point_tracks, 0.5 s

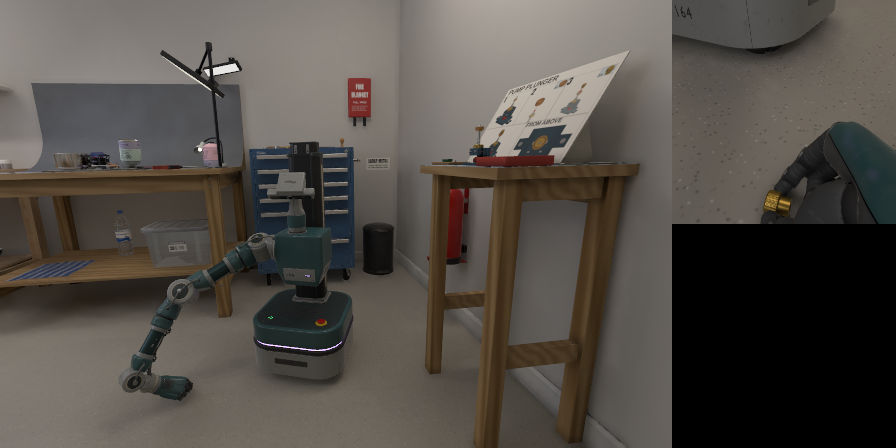R -596 652 1223, 4 65 76, 100 -2 -3, 6, tips 16 31 124, 15 61 126, 7 44 65, -10 43 57, -22 42 52. Base. Camera 884, -2 -98 -20
0: (171.4, 379.2, 1.132)
1: (181.4, 387.4, 1.223)
2: (187.9, 387.3, 1.223)
3: (0.016, 0.031, 0.124)
4: (0.015, 0.061, 0.126)
5: (0.007, 0.044, 0.065)
6: (-0.010, 0.043, 0.057)
7: (-0.022, 0.042, 0.052)
base: (0.000, 0.000, 0.000)

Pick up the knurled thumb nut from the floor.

0: (171.1, 378.5, 1.133)
1: (180.5, 386.8, 1.224)
2: (188.1, 386.8, 1.223)
3: (0.017, 0.028, 0.124)
4: (0.015, 0.065, 0.125)
5: (0.007, 0.044, 0.066)
6: (-0.010, 0.042, 0.058)
7: (-0.022, 0.040, 0.053)
